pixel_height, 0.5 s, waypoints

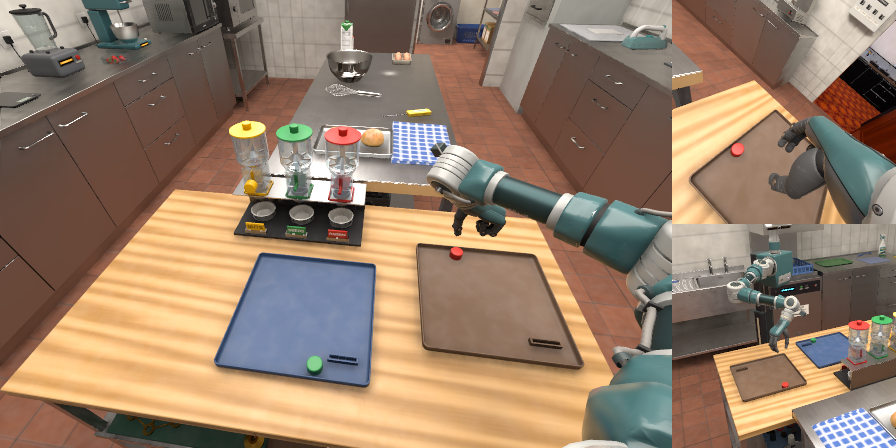R 308 496 527, 0 99 12, 99 -2 14, 41, tips 15 19 125, 23 75 125, 6 75 125, -10 40 66, -21 39 59. Base. Head -23 42. Camera 677, 0 67 74, 100 0 0

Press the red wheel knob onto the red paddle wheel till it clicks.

R467232149502510502499t500499500i500500500r500500500l500500500 B500500500 E499500
